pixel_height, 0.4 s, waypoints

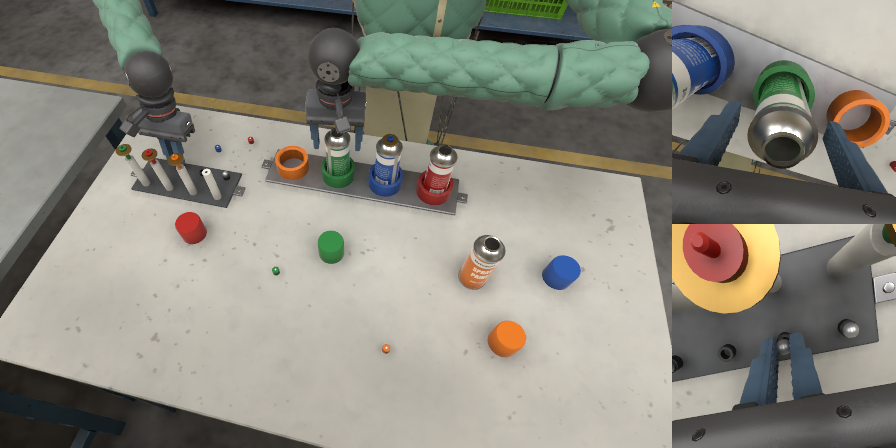R -393 726 634, -5 98 -21, -97 0 23, 13. L -15 646 603, 0 100 0, -100 0 9, 76. Base. Camera 764, -2 85 53, 100 3 0

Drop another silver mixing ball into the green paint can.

R199142100505500499497 L340123202500500500500 B500500500
